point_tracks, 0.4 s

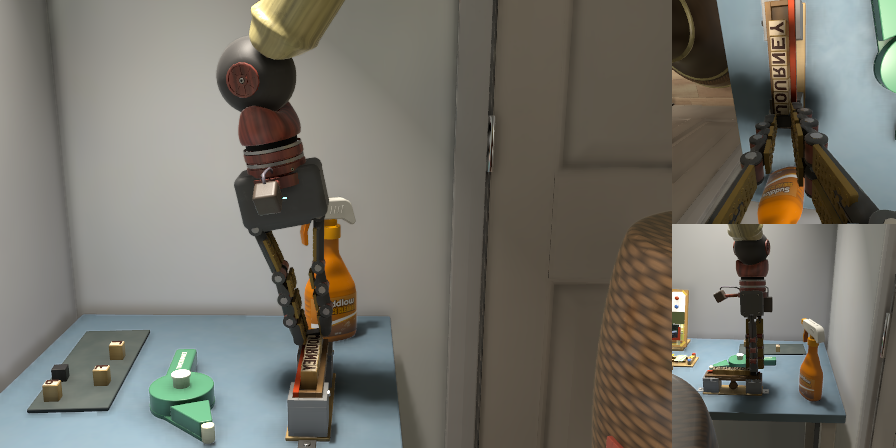R -29 109 825, 19 95 26, -98 18 8, 15. Base. Camera 381, -1 -97 -24
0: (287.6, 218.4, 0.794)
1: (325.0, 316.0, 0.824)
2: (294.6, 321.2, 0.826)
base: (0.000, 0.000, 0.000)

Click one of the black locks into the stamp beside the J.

0: (300.9, 219.1, 0.795)
1: (319.9, 320.1, 0.826)
2: (302.1, 321.2, 0.827)
